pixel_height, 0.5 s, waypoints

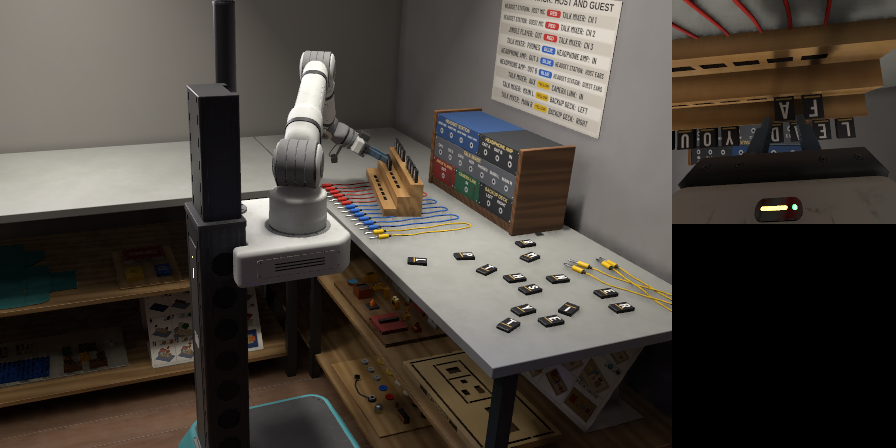R 182 683 2304, 88 47 8, -10 0 100, 35. Base. Camera 796, 1 38 93, 100 -3 0

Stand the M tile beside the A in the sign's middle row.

R396143180487513524509 B500500500
